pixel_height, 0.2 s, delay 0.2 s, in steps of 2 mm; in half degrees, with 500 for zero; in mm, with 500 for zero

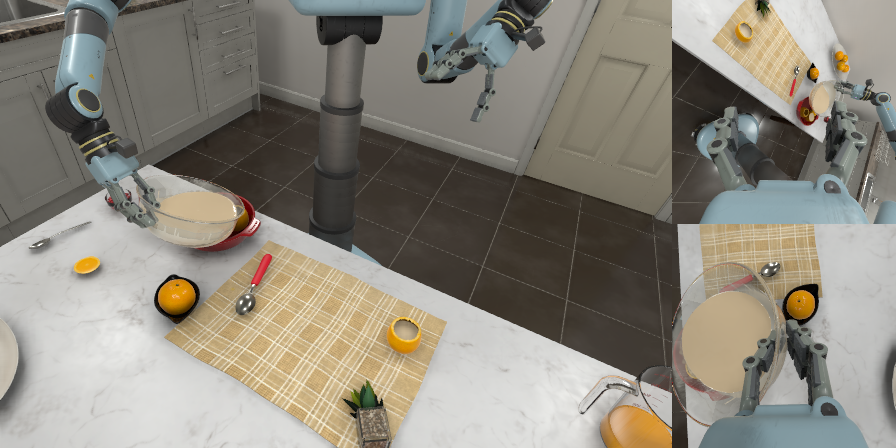R -320 529 599, 49 82 -31, -53 0 -85, 7. L 242 307 729, -53 71 -47, -79 -61 -2, 104. Camera 1454, 5 65 76, 100 -7 0

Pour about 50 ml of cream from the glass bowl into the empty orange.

R147214465501497500494 L453100574
